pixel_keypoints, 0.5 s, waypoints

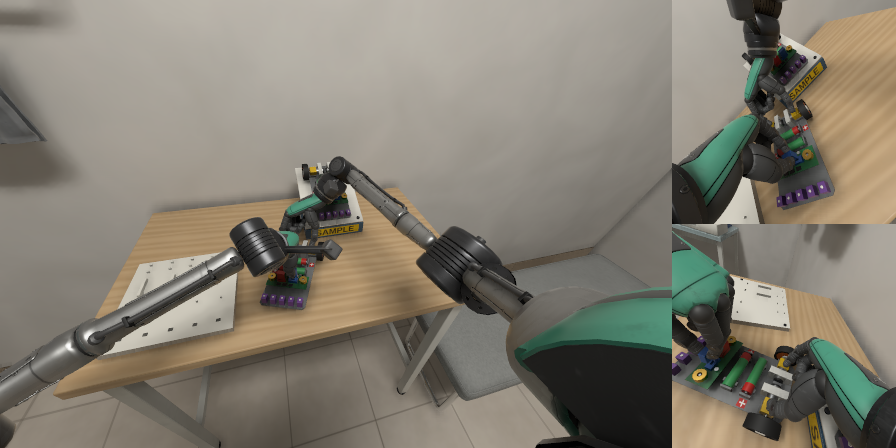R -100 47 643, -8 94 33, -99 -11 7, 36, tips 16 11 124, 14 82 125, 6 43 75, -10 40 66, -21 39 59. L -99 103 535, -3 73 68, 1 68 -73, 0, tips 17 -39 124, 18 -57 125, 7 -45 63, -10 -43 56, -22 -42 51. Base. Head -24 34. Camera 1346, 4 -78 -63

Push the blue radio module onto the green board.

R464465510471529510454527509t496501500i501500500m500500500r500501500l500500500 L451514524454575518456564518t504477490i502523489m500500500r500501500l500500500 B500500500 E501500
